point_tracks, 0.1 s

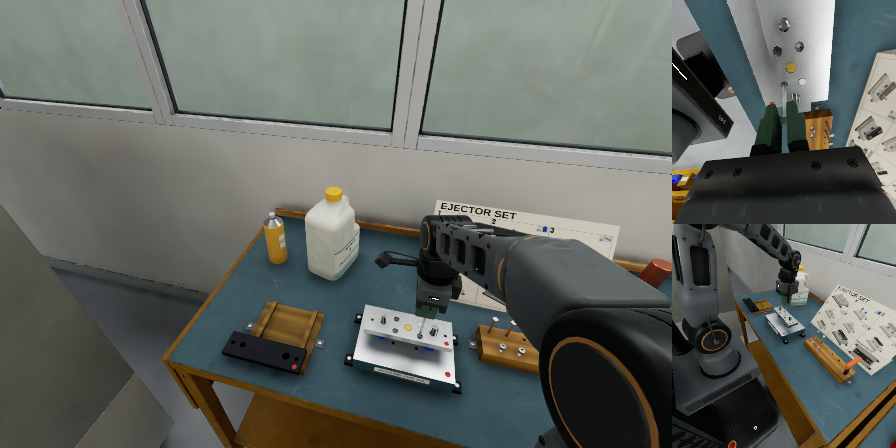R 183 171 601, 0 81 59, 26 -57 78, 11. Base. Camera 687, 0 -80 -59
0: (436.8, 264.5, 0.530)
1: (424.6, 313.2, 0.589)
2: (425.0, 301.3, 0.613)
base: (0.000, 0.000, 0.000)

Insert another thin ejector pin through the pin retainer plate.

0: (436.5, 265.3, 0.531)
1: (424.4, 313.2, 0.592)
2: (424.7, 302.5, 0.613)
